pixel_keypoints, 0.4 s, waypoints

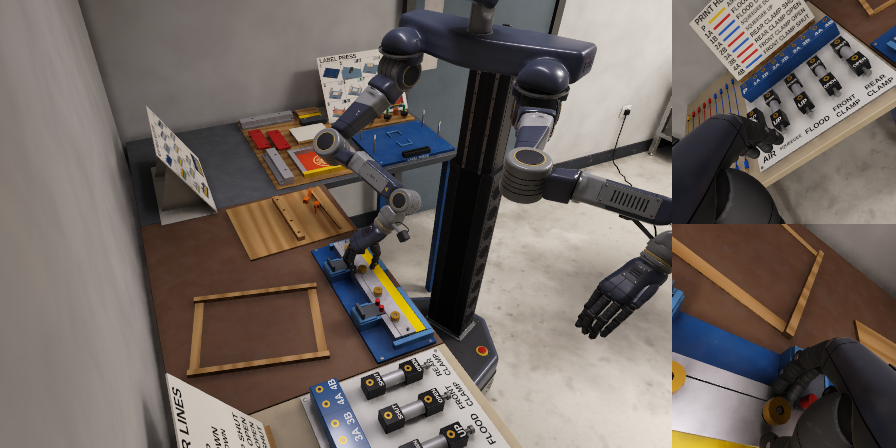R 79 123 1425, 1 80 60, -99 10 -10, 36, tips 14 21 125, 24 72 125, 7 73 125, -10 41 65, -21 39 59. L 537 182 982, 1 80 60, 91 -26 33, 96, tips 15 12 123, 21 -106 124, 4 -106 125, -13 -107 122, -28 -104 102. Base. Camera 1014, -1 -80 -60

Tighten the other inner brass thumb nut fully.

R527506492533552494519557490t501501500i500499500m500498500r500499500l501500500 L786568500786620500744648500 B500500500
